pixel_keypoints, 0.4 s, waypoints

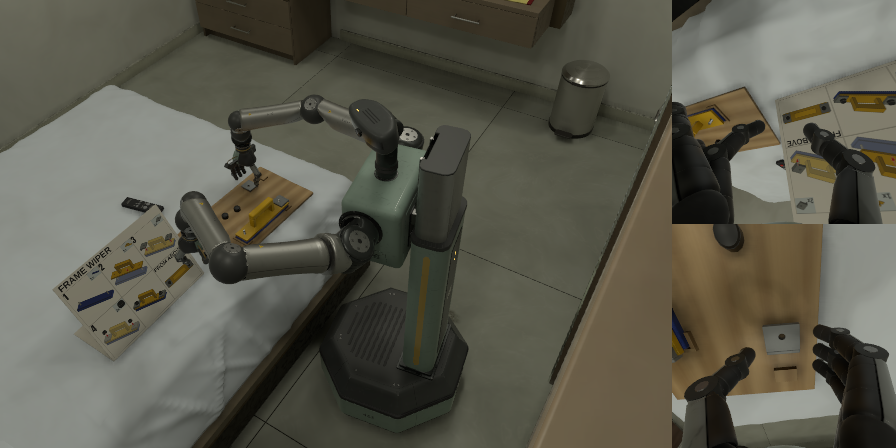R -346 -182 2401, 1 69 73, -80 -43 42, 67, tips 0 -43 145, 23 41 147, 0 42 147, -23 42 147. L -444 105 1943, -10 50 86, -86 38 -32, 44, tips 0 32 145, 23 -102 129, 0 -30 146, -23 -98 133. Base. Camera 1648, -3 -70 -72

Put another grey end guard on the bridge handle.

R409404508420443509406432506t500505500i500495500m500495500r500495500 L357520500350554499371540501t500500500i500500500m500499500r500496496 B500500500
